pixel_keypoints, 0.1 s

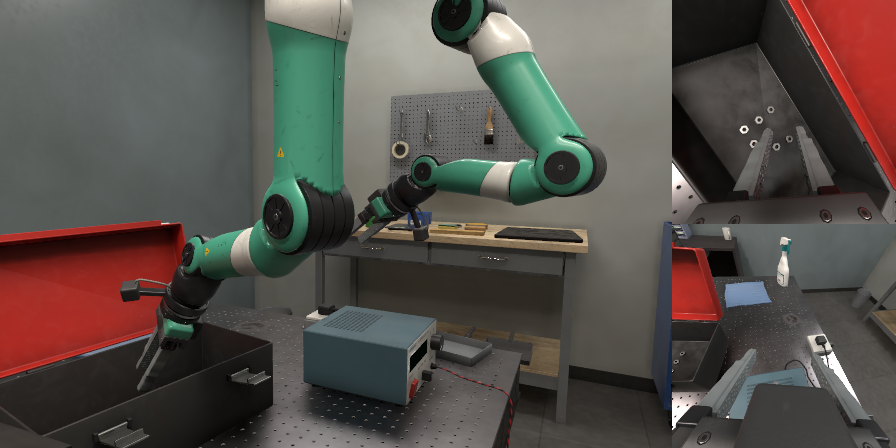R 31 34 1034, -60 54 59, 66 -8 75, 80. L -314 245 792, -51 80 31, -36 -53 77, 34. Base. Camera 442, 0 -99 -11

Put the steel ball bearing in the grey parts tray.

R550476500 L341658522312728509308760501
